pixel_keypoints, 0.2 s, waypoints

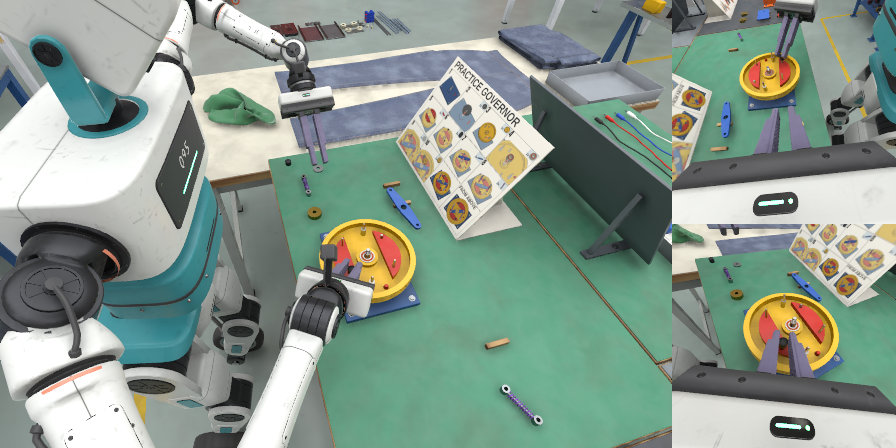R 34 91 770, 25 -18 95, 95 24 -21, 17. L -41 -159 891, 23 97 2, -95 23 -20, 16. Base. Camera 735, 0 -65 -76

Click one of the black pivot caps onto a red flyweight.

R501592505511562502520566506 L471331500 B500500500
